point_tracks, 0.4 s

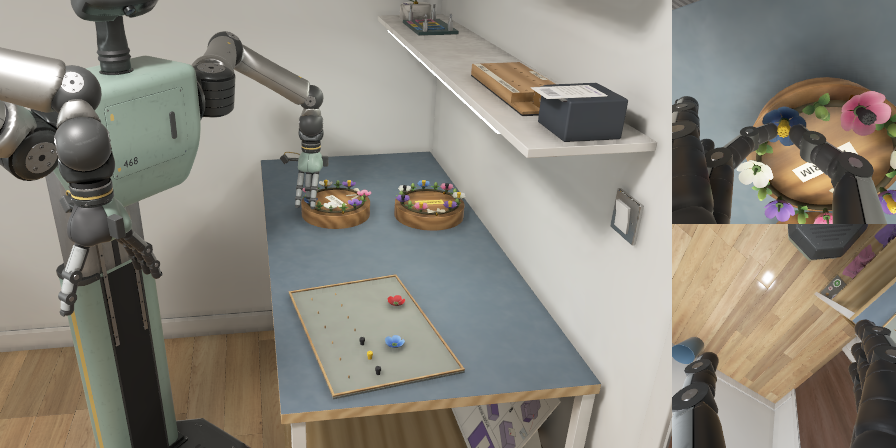R -357 95 1049, 0 89 45, 60 -36 71, 126, tips 0 -75 145, 23 74 147, 0 74 147, -23 74 147. L -79 -91 2103, -1 92 40, 18 -39 90, 10, tips 0 14 144, 23 -85 143, 0 -13 146, -23 -78 145. Base. Camera 944, -1 -89 -45
0: (95.6, 214.6, 0.995)
1: (66.8, 303.8, 0.997)
2: (145.6, 264.5, 1.101)
3: (0.000, -0.075, 0.145)
4: (0.023, 0.074, 0.147)
5: (0.000, 0.074, 0.147)
6: (-0.023, 0.074, 0.147)
10: (310.1, 157.8, 2.055)
11: (311.1, 192.5, 2.117)
12: (309.1, 195.8, 2.090)
13: (0.000, 0.014, 0.144)
14: (0.023, -0.085, 0.143)
15: (0.000, -0.013, 0.146)
16: (-0.023, -0.078, 0.145)
base: (0.000, 0.000, 0.000)

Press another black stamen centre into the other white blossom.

0: (95.5, 214.6, 0.995)
1: (66.9, 303.9, 0.997)
2: (145.6, 264.5, 1.100)
10: (310.7, 152.5, 2.033)
11: (312.0, 187.2, 2.097)
12: (309.4, 191.3, 2.064)
13: (0.000, 0.018, 0.144)
14: (0.023, -0.091, 0.139)
15: (0.000, -0.017, 0.146)
16: (-0.023, -0.087, 0.140)
